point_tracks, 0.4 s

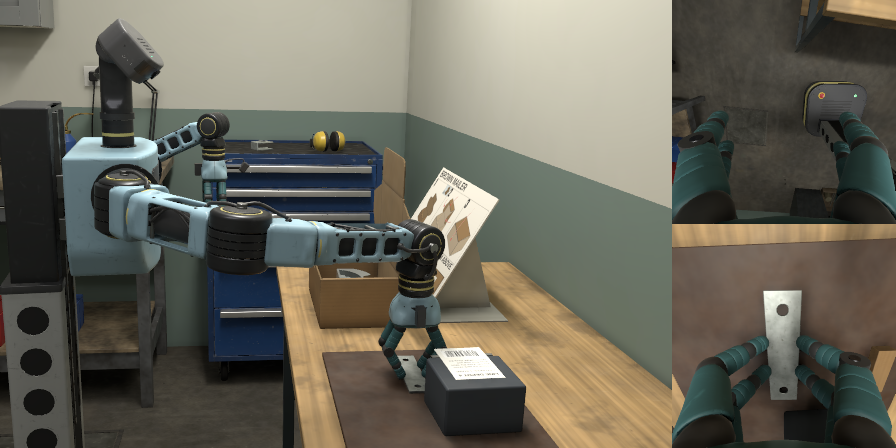R 131 244 1221, -2 97 23, 99 0 10, 27, tips 19 -23 130, 19 20 130, -19 20 130, -19 -22 131. L -321 -38 1878, -3 97 23, 23 23 -95, 112, tips 19 66 131, 19 -66 131, -19 -66 131, -19 66 131. Base. Camera 538, 3 -97 -23
0: (414.4, 299.1, 1.193)
1: (397.6, 365.7, 1.219)
2: (424.7, 365.0, 1.223)
3: (0.019, -0.023, 0.130)
4: (0.019, 0.020, 0.130)
5: (-0.019, 0.020, 0.130)
6: (-0.019, -0.022, 0.131)
10: (212.8, 163.3, 1.851)
11: (215.0, 213.8, 1.815)
12: (211.6, 203.5, 1.940)
13: (0.019, 0.066, 0.131)
14: (0.019, -0.066, 0.131)
15: (-0.019, -0.066, 0.131)
16: (-0.019, 0.066, 0.131)
base: (0.000, 0.000, 0.000)

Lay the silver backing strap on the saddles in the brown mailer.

0: (414.5, 299.9, 1.193)
1: (403.7, 366.3, 1.220)
2: (418.6, 366.0, 1.222)
3: (0.019, -0.018, 0.130)
4: (0.019, 0.014, 0.128)
5: (-0.019, 0.014, 0.129)
6: (-0.019, -0.014, 0.128)
10: (212.8, 163.3, 1.850)
11: (215.0, 213.8, 1.815)
12: (211.7, 203.4, 1.940)
